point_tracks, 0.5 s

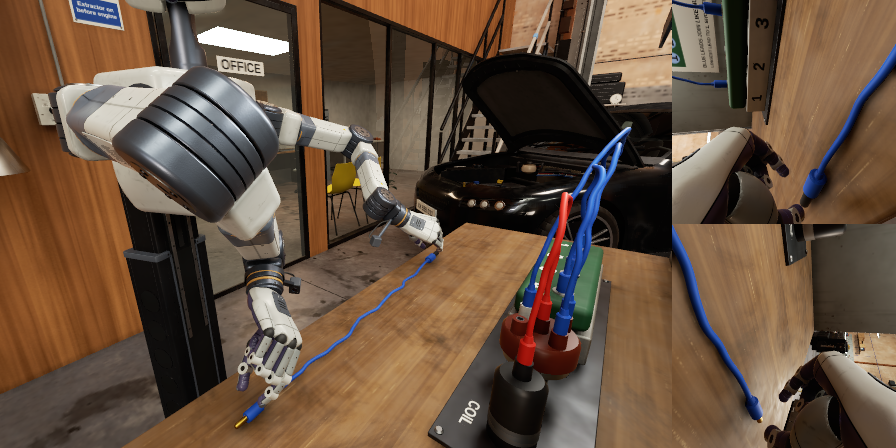R -118 237 451, -41 85 -32, 80 16 -58, 16, tips 16 25 124, 15 69 125, 6 43 74, -10 40 66, -22 39 59. L 283 69 941, 45 49 75, -80 -16 58, 20, tips 15 -22 124, 15 -71 126, 6 -43 74, -10 -41 66, -22 -39 60. Base. Camera 1202, -3 -95 -30
0: (290.8, 309.0, 0.490)
1: (245.2, 382.2, 0.462)
2: (261.5, 393.8, 0.441)
3: (0.016, 0.025, 0.124)
4: (0.015, 0.069, 0.125)
5: (0.006, 0.043, 0.074)
6: (-0.010, 0.040, 0.066)
7: (-0.022, 0.039, 0.059)
10: (419.7, 226.8, 0.851)
11: (423.2, 244.8, 0.952)
12: (436.0, 247.5, 0.929)
13: (0.015, -0.022, 0.124)
14: (0.015, -0.071, 0.126)
15: (0.006, -0.043, 0.074)
16: (-0.010, -0.041, 0.066)
17: (-0.022, -0.039, 0.060)
base: (0.000, 0.000, 0.000)

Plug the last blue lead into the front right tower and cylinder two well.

0: (292.2, 326.7, 0.500)
1: (249.2, 400.6, 0.469)
2: (261.8, 410.2, 0.453)
3: (0.016, 0.031, 0.123)
4: (0.015, 0.063, 0.124)
6: (-0.010, 0.040, 0.065)
7: (-0.021, 0.039, 0.059)
10: (418.1, 238.0, 0.861)
11: (423.8, 255.0, 0.959)
12: (433.6, 257.3, 0.941)
13: (0.016, -0.030, 0.123)
14: (0.016, -0.062, 0.124)
16: (-0.010, -0.041, 0.065)
17: (-0.022, -0.039, 0.059)
